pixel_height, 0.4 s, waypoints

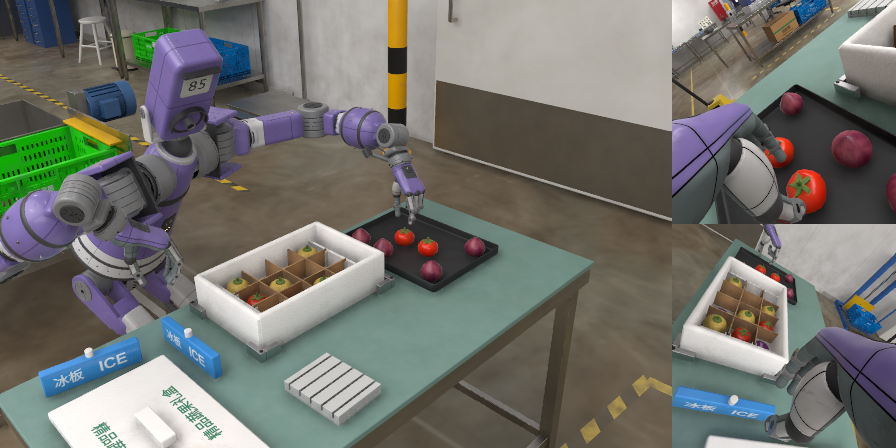R -374 673 1110, 0 100 1, 91 0 42, 32, tips 15 23 124, 21 70 126, 4 70 126, -13 70 122. L 154 822 1626, -7 100 -6, -48 2 88, 30, tips 15 -16 124, 15 -77 125, 7 -44 74, -10 -40 66. Base. Camera 905, -2 46 89, 100 4 0

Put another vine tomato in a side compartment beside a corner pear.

R154275233500500500501t500500500i500500500m500500500r500500500 L404232035501499501506t500504500i500495500m500500500r500500500 B500500500
